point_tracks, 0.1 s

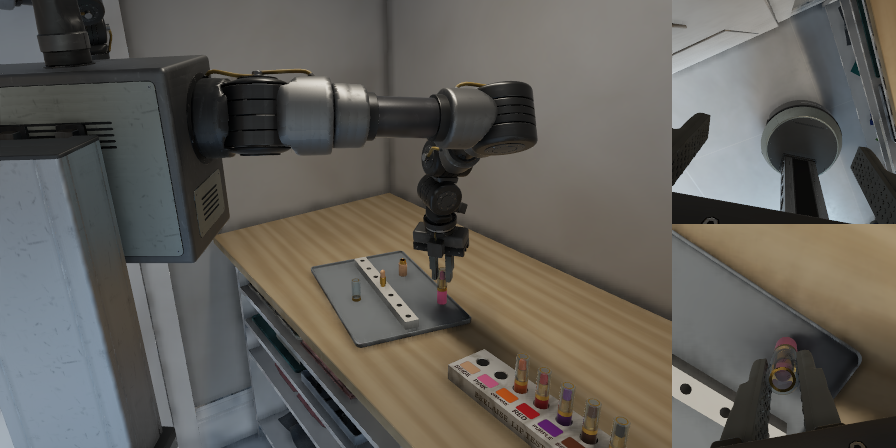R 238 114 1240, 13 85 51, 89 13 -44, 21. L -565 -262 1363, 5 93 38, 99 -1 -12, 110. Camera 675, -5 -93 -38
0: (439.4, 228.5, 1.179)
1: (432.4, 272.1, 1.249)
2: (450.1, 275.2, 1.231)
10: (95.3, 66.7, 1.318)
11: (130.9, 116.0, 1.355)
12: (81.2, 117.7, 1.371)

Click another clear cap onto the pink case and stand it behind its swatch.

0: (440.7, 229.2, 1.173)
1: (437.9, 273.8, 1.239)
2: (446.6, 275.3, 1.230)
10: (95.6, 66.8, 1.319)
11: (131.2, 116.1, 1.356)
12: (81.5, 117.8, 1.372)
